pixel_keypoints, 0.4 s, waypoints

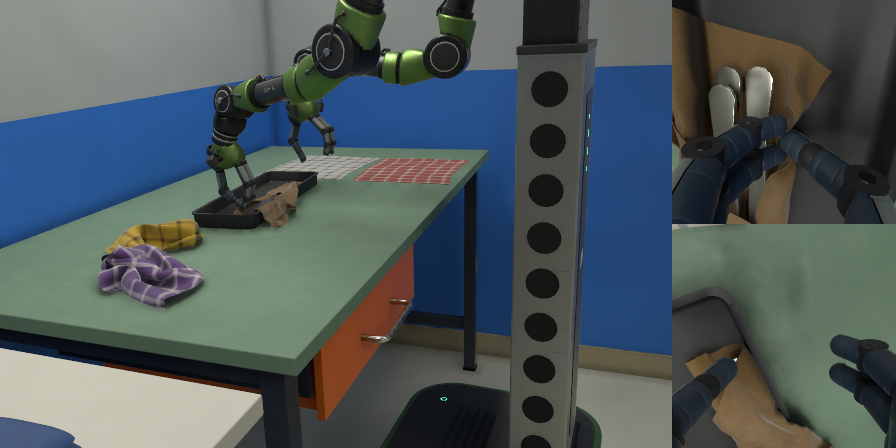R -55 -189 1723, 29 95 13, 80 -16 -57, 68, tips 0 -43 146, 12 42 146, -12 41 146. L -221 -52 1541, 31 94 17, -88 21 42, 0, tips 0 6 146, 12 -7 147, -12 -4 147. Base. Camera 1204, -5 -96 -28

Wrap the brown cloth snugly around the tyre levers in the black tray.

R458328503462398499477392511t500519500i500481500m500481500 L389394500403467500410465500t500484491i500515493m500512494
